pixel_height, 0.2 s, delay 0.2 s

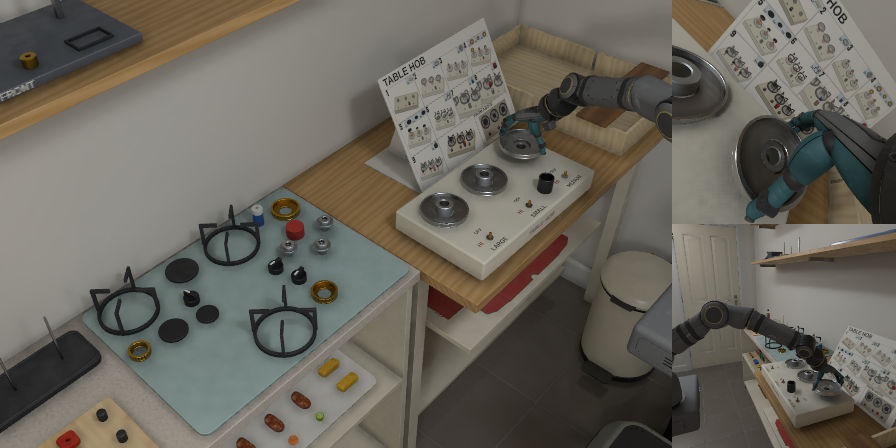R 424 1061 1479, -2 100 0, -69 -1 72, 81, tips 12 -21 98, 18 96 100, 4 96 102. Base. Camera 1159, -2 66 75, 100 3 0

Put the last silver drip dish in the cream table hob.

R520144089500500500500t500505502i500491504m500493501 B500500500
